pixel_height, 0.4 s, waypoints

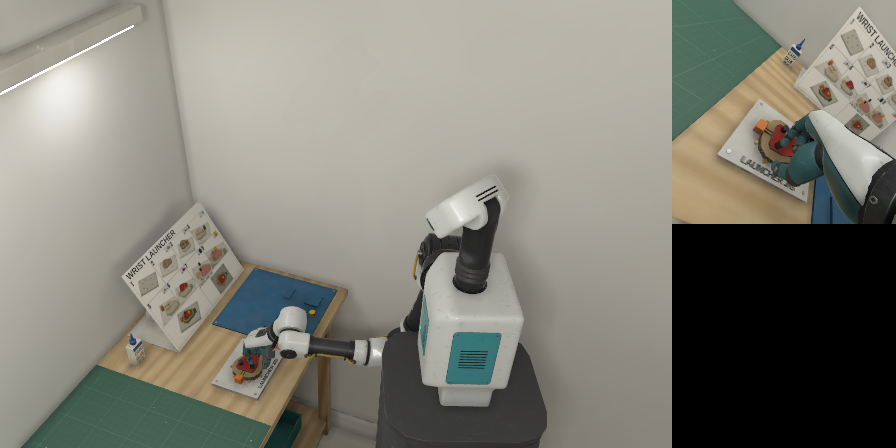R -215 1395 1208, -2 100 0, -93 -2 36, 14, tips 15 27 124, 15 68 125, 6 43 74, -10 40 66, -21 39 60. Base. Camera 1450, 0 59 80, 100 -1 0

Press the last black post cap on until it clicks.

R253360060500500498499t500500500i500497501m500500500r500500500l500500500 B500500500
